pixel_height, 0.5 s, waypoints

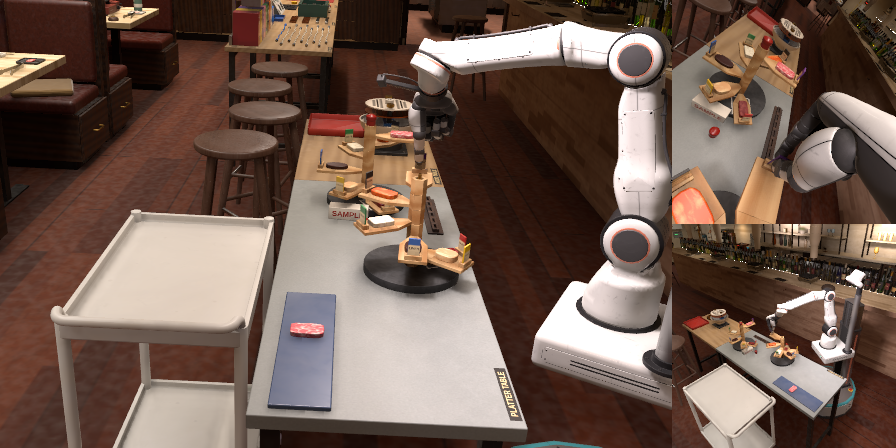R 232 539 1735, 1 100 1, 19 -1 98, 0, tips 21 57 176, 23 76 178, 9 64 90, -14 60 80, -31 59 73. Base. Camera 789, 2 39 92, 100 -5 0

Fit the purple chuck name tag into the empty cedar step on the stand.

R419156248501500501500t502518493i503481493m500500500r500500500l501500501 B500500500
